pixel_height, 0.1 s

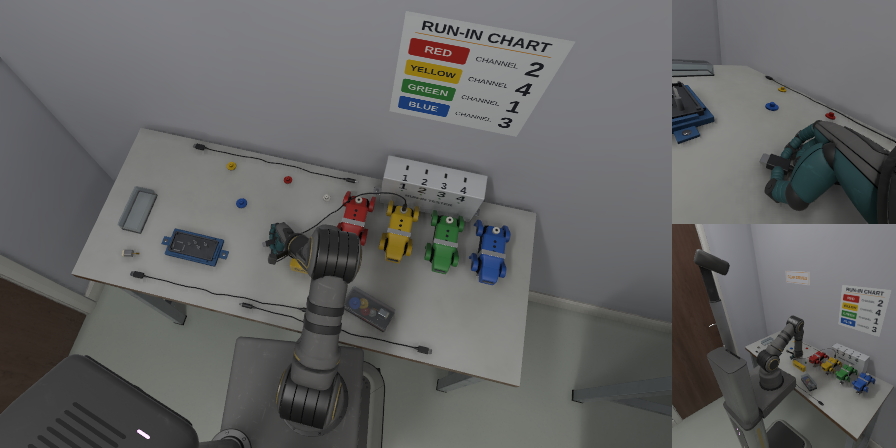R -182 1240 461, -52 85 -7, -13 0 99, 6, tips 16 25 90, 16 50 91, 6 37 57. Base. Camera 1245, 0 92 38, 100 0 0

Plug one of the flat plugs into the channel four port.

R269238032500500500494t499506497i501494497m500500498 B500500500
